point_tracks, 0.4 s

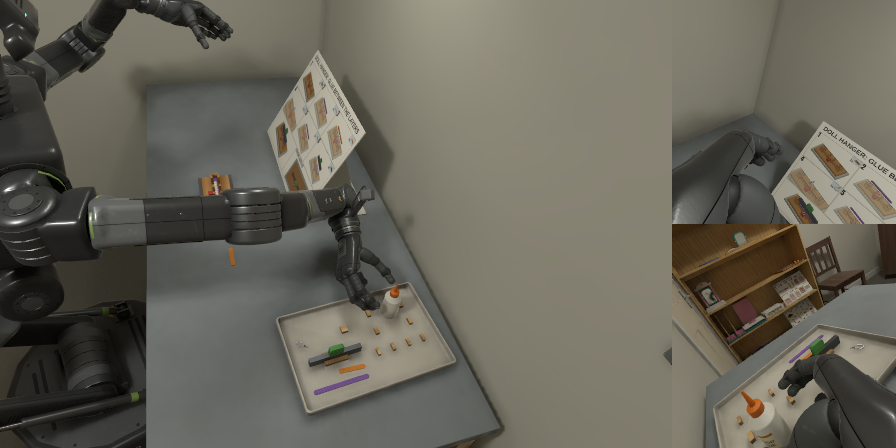R 96 143 936, 70 72 7, -52 57 -63, 64, tips 15 7 124, 24 86 125, 7 86 126, -10 40 66, -22 39 59. L -302 -472 1111, 68 68 28, -30 60 -74, 96, tips 15 12 123, 21 -106 124, 4 -106 125, -13 -107 122, -28 -104 102. Base. Camera 818, 9 -70 -71
0: (340.9, 250.1, 0.928)
1: (388.9, 277.4, 0.962)
2: (370.7, 303.8, 0.909)
3: (0.015, 0.007, 0.124)
4: (0.024, 0.086, 0.125)
5: (0.007, 0.086, 0.126)
6: (-0.010, 0.040, 0.066)
7: (-0.022, 0.039, 0.059)
10: (178.7, -2.6, 1.078)
11: (203.7, 43.4, 1.069)
12: (226.8, 29.9, 1.154)
13: (0.015, 0.012, 0.123)
14: (0.021, -0.106, 0.124)
15: (0.004, -0.106, 0.125)
16: (-0.013, -0.107, 0.122)
17: (-0.028, -0.104, 0.102)
base: (0.000, 0.000, 0.000)

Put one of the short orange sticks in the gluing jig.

0: (329.8, 226.0, 0.901)
1: (379.6, 255.1, 0.936)
2: (360.1, 280.9, 0.882)
3: (0.015, 0.006, 0.124)
4: (0.024, 0.087, 0.125)
6: (-0.010, 0.040, 0.065)
7: (-0.022, 0.040, 0.059)
10: (178.7, -2.6, 1.078)
11: (203.7, 43.4, 1.069)
12: (226.7, 29.9, 1.154)
